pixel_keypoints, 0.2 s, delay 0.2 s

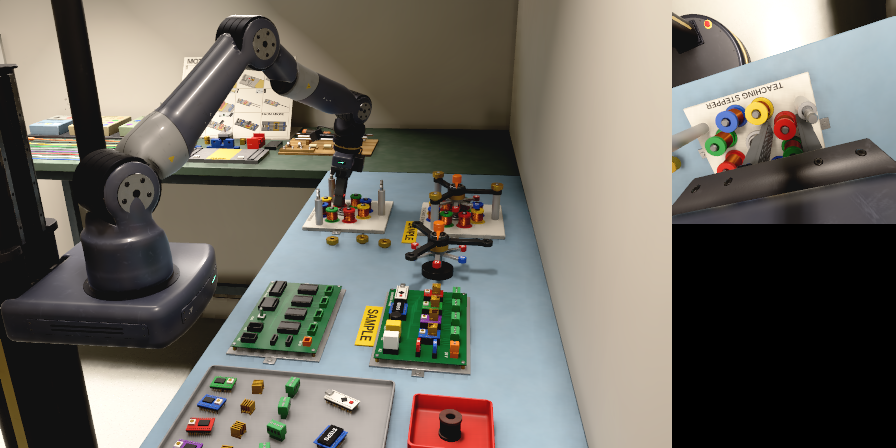R 9 -63 1543, -13 91 39, 17 -37 91, 35. Base. Camera 540, -3 -93 -37

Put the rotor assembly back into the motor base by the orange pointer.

R511371481503448486509439481 B500500500
